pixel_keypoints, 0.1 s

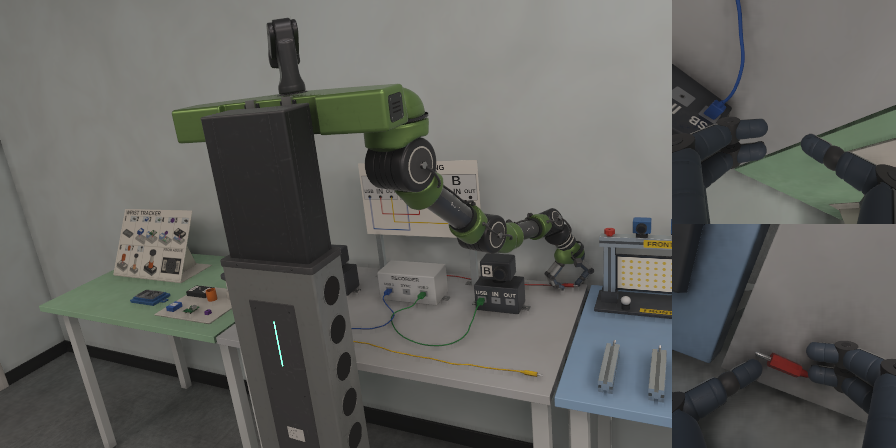R 735 200 1795, 11 95 30, -99 12 -2, 39, tips 0 -28 128, 12 28 131, -12 28 131. L -163 193 1939, 11 77 63, -95 27 -17, 29, tips 0 24 130, 12 -22 131, -12 -22 130. Base. Camera 1576, -15 -94 -29

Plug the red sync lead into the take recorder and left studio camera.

R731542501737593500722597500t500504501i500496500m500500500 L446544500445586500458580500t500500500i500500500m500500500 B500500500
